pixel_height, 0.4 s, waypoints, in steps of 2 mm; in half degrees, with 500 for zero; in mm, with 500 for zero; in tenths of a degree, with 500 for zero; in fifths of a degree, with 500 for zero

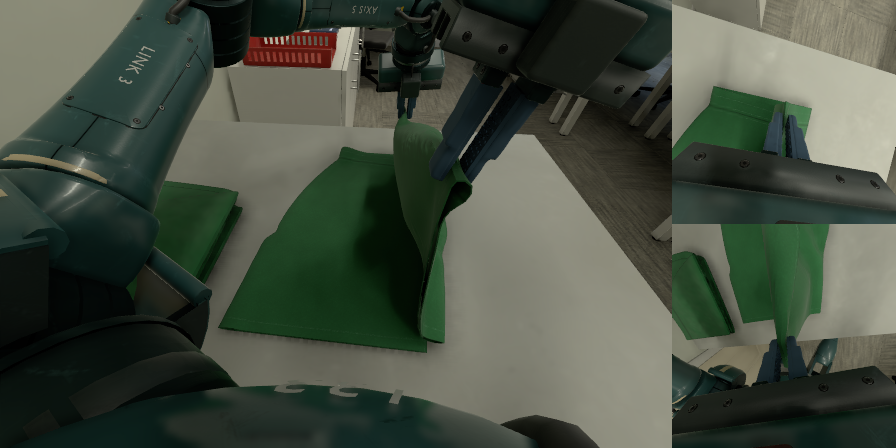R 93 131 197, -25 97 2, 96 25 -10, 11. L 144 271 602, 13 93 36, 99 -9 -11, 7. Base. Head 35 45. Camera 1175, 0 71 71, 100 0 0

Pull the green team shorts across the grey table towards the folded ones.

R454163522500500500496 L405110453500500501501 B494512500
